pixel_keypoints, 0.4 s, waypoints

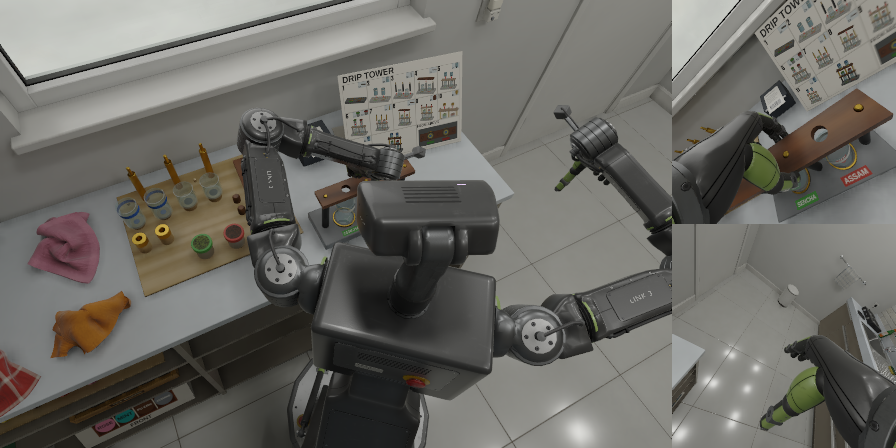R 582 -105 1030, -3 53 85, 93 -30 22, 96, tips 15 -12 123, 21 106 124, 4 106 125, -13 107 122, -28 104 102. L 83 -121 1205, -2 52 85, 44 77 -46, 51, tips 15 -13 124, 23 -79 125, 6 -79 125, -10 -43 56, -22 -42 51. Base. Camera 1941, 3 -52 -85

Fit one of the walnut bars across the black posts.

R769382500721443500760423500 L532396508532448510524427504t501477496i499511499m499512498r500500500l500500500 B500500500
